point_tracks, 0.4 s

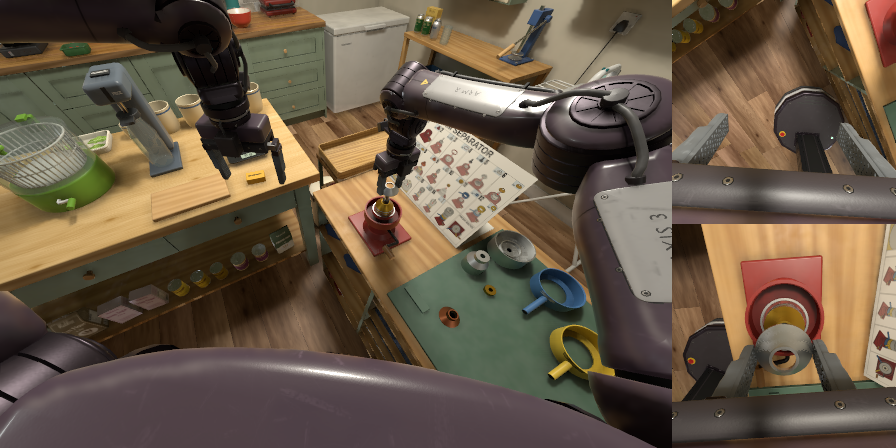R 158 -110 660, 0 58 81, 88 -38 27, 56. L -171 -102 465, 0 59 81, 99 10 -7, 110. Base. Camera 691, 0 -58 -81
0: (397.8, 151.4, 0.563)
1: (377.9, 190.2, 0.650)
2: (399.0, 181.5, 0.670)
10: (230.6, 117.8, 0.368)
11: (283.0, 176.3, 0.461)
12: (222.5, 171.2, 0.470)
base: (0.000, 0.000, 0.000)

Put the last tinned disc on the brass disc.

0: (394.8, 162.7, 0.592)
1: (377.2, 197.8, 0.681)
2: (395.2, 190.2, 0.699)
10: (230.9, 117.8, 0.368)
11: (283.2, 176.3, 0.461)
12: (222.6, 171.2, 0.470)
